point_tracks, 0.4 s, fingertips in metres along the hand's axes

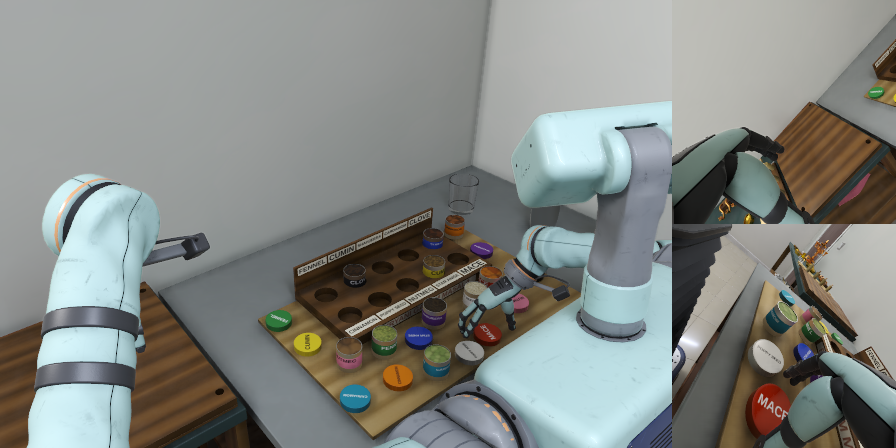R 304 209 1141, 2 86 52, -99 10 -13, 81, tips 13 -9 104, 18 88 105, 3 88 105. L -241 108 650, 2 85 52, 60 41 -69, 81, tips 13 10 103, 18 -89 104, 3 -90 105. Base. Camera 810, -2 -85 -52
0: (495.5, 279.4, 1.079)
1: (511.8, 324.9, 1.148)
2: (463.6, 331.1, 1.135)
3 thumb: (0.013, -0.009, 0.104)
4 index: (0.018, 0.088, 0.105)
5 middle: (0.003, 0.088, 0.105)
10: (97.5, 228.0, 0.587)
11: (137.9, 342.7, 0.615)
12: (107.7, 295.8, 0.684)
13 thumb: (0.013, 0.010, 0.103)
14 index: (0.018, -0.089, 0.104)
15 middle: (0.003, -0.090, 0.105)
base: (0.000, 0.000, 0.000)

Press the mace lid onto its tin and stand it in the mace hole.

0: (495.0, 284.0, 1.085)
1: (504.4, 329.5, 1.153)
2: (470.0, 334.0, 1.143)
3 thumb: (0.013, 0.006, 0.104)
4 index: (0.018, 0.073, 0.106)
5 middle: (0.003, 0.074, 0.105)
10: (97.7, 227.8, 0.587)
11: (138.1, 342.5, 0.615)
12: (107.9, 295.7, 0.684)
